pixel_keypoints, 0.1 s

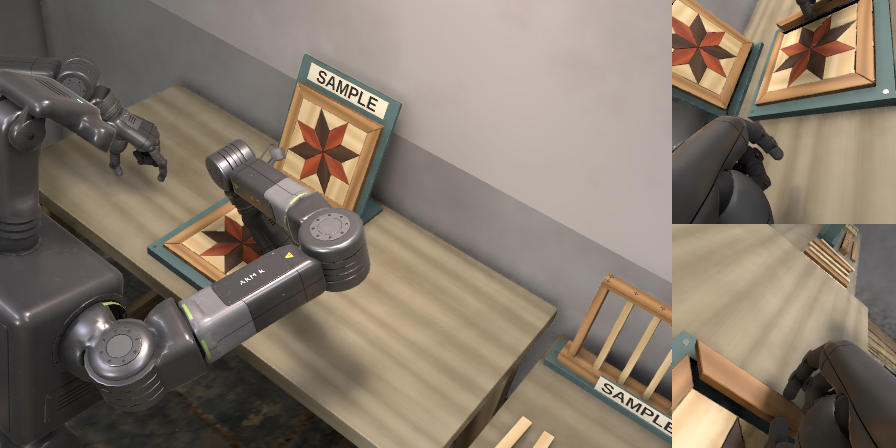R -100 76 1446, -7 71 71, 79 47 -39, 10, tips 18 29 107, 18 63 108, 6 45 63, -10 42 56, -22 42 51. L -390 -99 1546, -10 74 67, -99 -12 -2, 46, tips 14 -5 123, 15 -89 123, 7 -43 74, -10 -40 66, -22 -39 60. Base. Camera 1074, 10 -74 -67

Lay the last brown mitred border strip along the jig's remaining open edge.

R446499504441561503450569506t500506496i501492496m500500500r500500500l501499500 L300350500290421500320427500t500500500i500500500m500500500r500500500l500500500 B500500500
